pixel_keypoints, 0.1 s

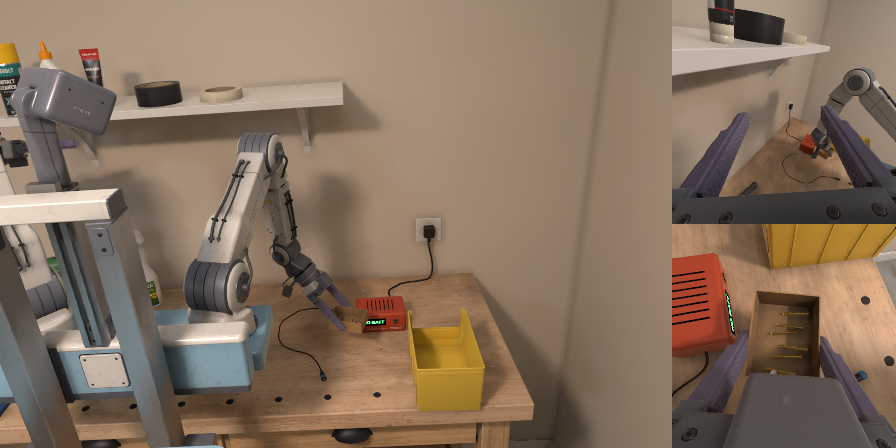R 25 251 1388, 65 75 12, -30 40 -87, 70. L -641 -193 1253, 91 -16 39, 41 10 -91, 80. Camera 894, -7 -91 -41

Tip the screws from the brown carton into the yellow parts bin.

R488575469521615469514637470 L179388500
